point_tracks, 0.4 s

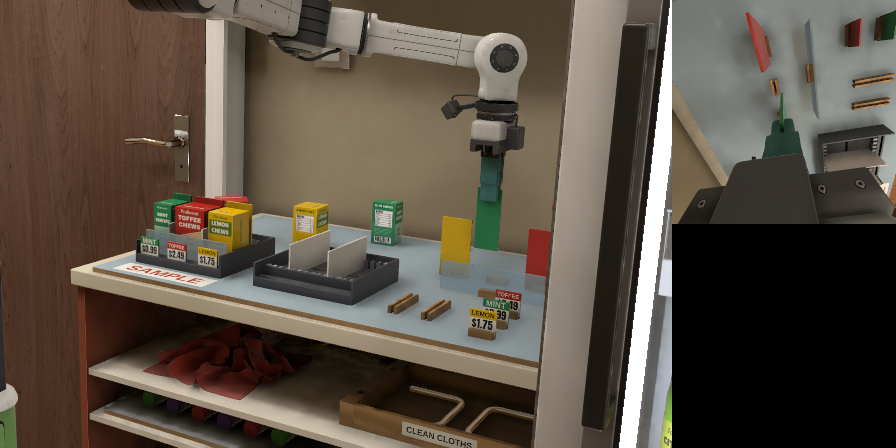R 257 -51 1495, -3 97 23, -49 18 -85, 3. Base. Camera 436, 4 -97 -22
0: (494.7, 120.1, 1.467)
1: (491.7, 191.1, 1.505)
2: (487.0, 193.2, 1.485)
base: (0.000, 0.000, 0.000)

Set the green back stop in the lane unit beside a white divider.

0: (440.2, 108.8, 1.452)
1: (437.9, 181.0, 1.487)
2: (433.1, 182.7, 1.470)
